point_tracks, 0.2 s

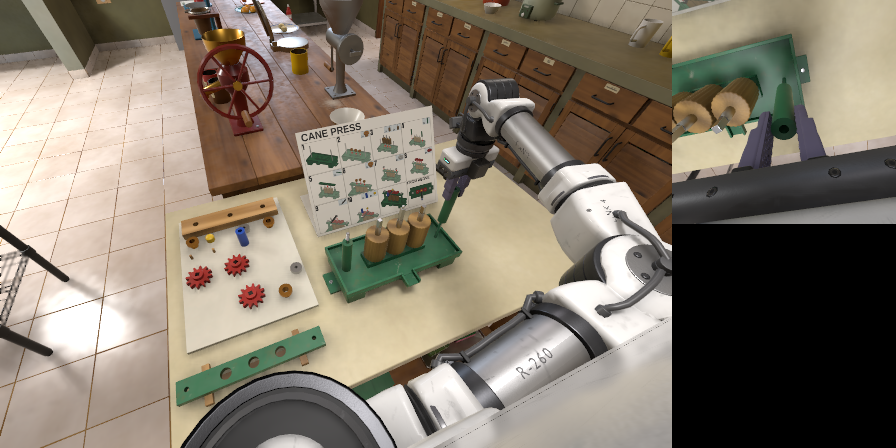R 276 -74 683, 0 66 75, 93 -28 25, 23. Base. Head -22 49. Camera 680, 0 -66 -75
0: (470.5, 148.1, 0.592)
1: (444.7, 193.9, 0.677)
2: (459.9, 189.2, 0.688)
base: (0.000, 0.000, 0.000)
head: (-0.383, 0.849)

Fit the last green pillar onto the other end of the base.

0: (465.2, 162.1, 0.619)
1: (444.9, 203.2, 0.707)
2: (451.9, 201.0, 0.712)
